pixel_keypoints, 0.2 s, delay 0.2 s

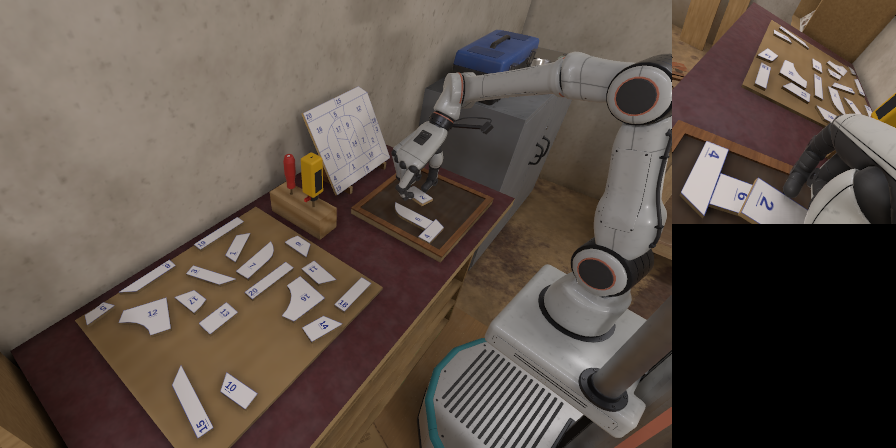R 224 -81 1080, 2 77 64, -81 39 -43, 20, tips 24 37 155, 24 93 157, 9 64 89, -14 61 80, -31 59 72. Base. Camera 744, 1 -74 -67

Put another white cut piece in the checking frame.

R584400500582453497575457503t501513495i502487495m500499501r500500500l501500501 B505460500
